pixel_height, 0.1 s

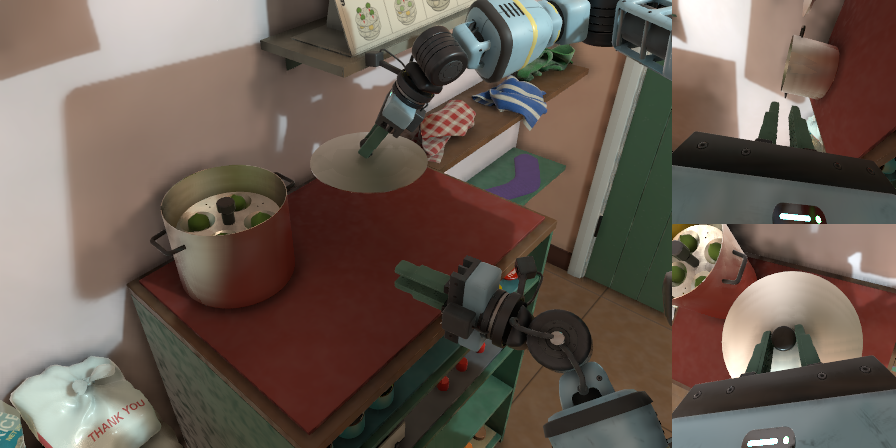R 37 506 902, -55 83 14, 24 0 97, 31. L 71 518 560, -81 1 59, 1 100 -1, 16. Base. Camera 699, -3 60 80, 100 4 0

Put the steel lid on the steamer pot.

R353144217500497500469 L405275181
